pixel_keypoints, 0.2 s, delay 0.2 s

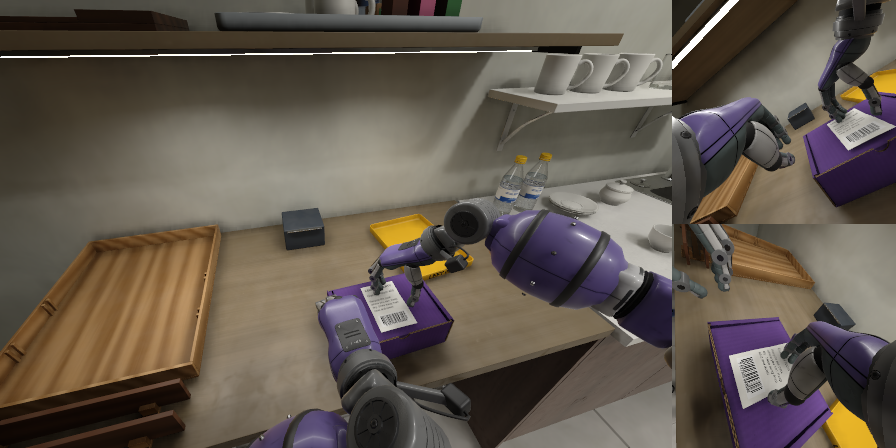R 121 146 561, 0 88 47, -85 -25 46, 56, tips 15 11 124, 21 82 126, 4 82 125, -12 83 122. L 12 170 443, -14 41 90, 27 89 -37, 15, tips 15 -32 125, 21 -62 126, 4 -61 125, -12 -62 122. Base. Camera 532, 0 -82 -57

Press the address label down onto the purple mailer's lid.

R563532504576615500539593505t500500500i500500500m499505501r500500500 L468615473470666456464628471t500500500m500500500r500500500 B500500500
